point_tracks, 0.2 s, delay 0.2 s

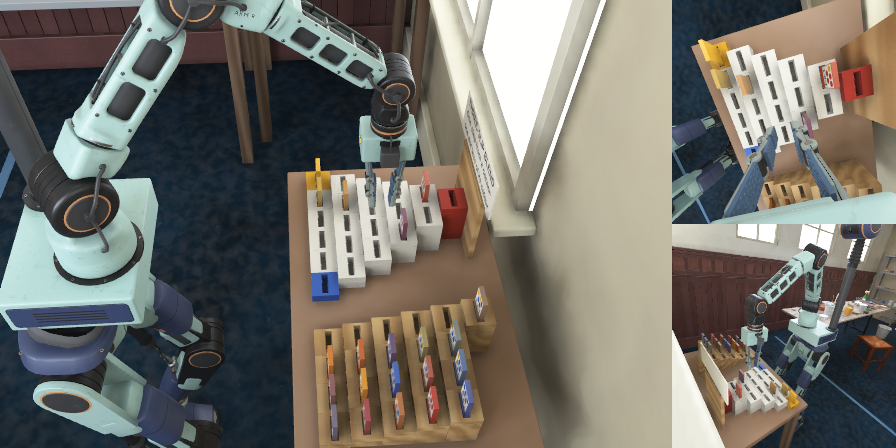R 89 -55 1325, -1 63 78, 100 -5 5, 26. Base. Camera 1153, 0 -63 -78
0: (385.3, 150.2, 1.231)
1: (369.4, 194.8, 1.324)
2: (393.0, 193.8, 1.326)
base: (0.000, 0.000, 0.000)

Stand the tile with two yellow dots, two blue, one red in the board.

0: (422.7, 173.8, 1.164)
1: (403.2, 219.2, 1.256)
2: (428.0, 218.1, 1.258)
